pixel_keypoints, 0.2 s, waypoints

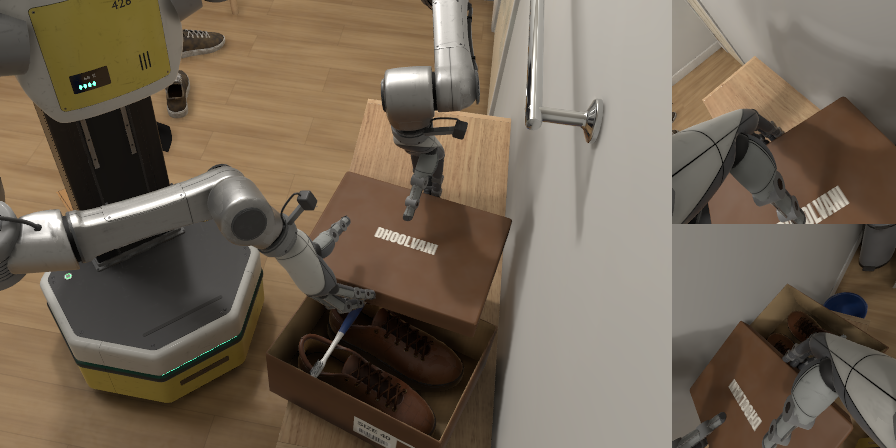R 31 56 1165, 62 -15 77, 22 98 1, 104, tips 9 -10 133, 25 111 135, 6 112 136, -11 113 131. L 149 -34 1265, -7 94 35, -38 30 -88, 104, tips 9 10 133, 25 -113 135, 7 -113 135, -11 -113 132. Camera 1126, 2 -66 -75

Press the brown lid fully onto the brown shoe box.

R447643451496561451510667452t500500500i500488503m500494501r500500500 L587433444564553446587524441t500500500i499508503m499511501r499502500
